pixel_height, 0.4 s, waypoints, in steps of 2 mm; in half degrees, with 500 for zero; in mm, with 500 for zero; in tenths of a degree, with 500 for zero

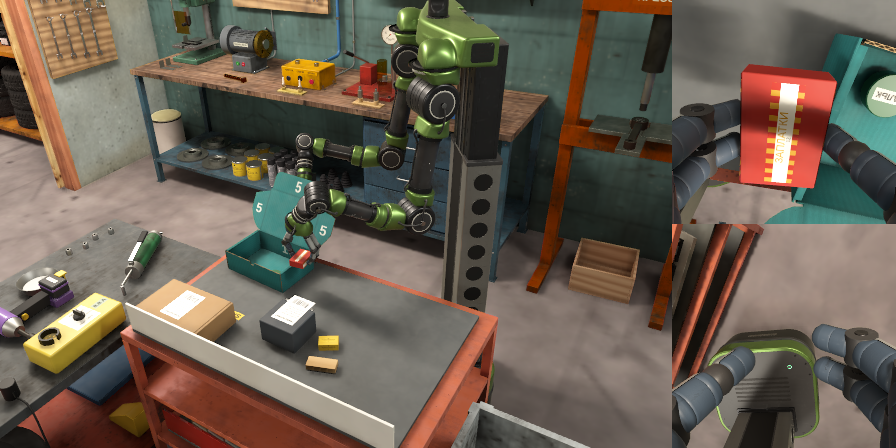R -174 1111 2004, -7 99 -10, -2 10 99, 36, tips 0 -27 146, 12 26 146, -12 26 147. L -152 1017 1494, 0 100 -1, -90 1 44, 44, tips 0 30 145, 12 -31 146, -12 -31 146. Base. Camera 1968, -2 52 86, 100 4 0

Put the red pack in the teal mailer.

R303203429500500500501t500499500i500500500m500500500 L284242470501520501485t500491498i500506499m500507498 B500500500
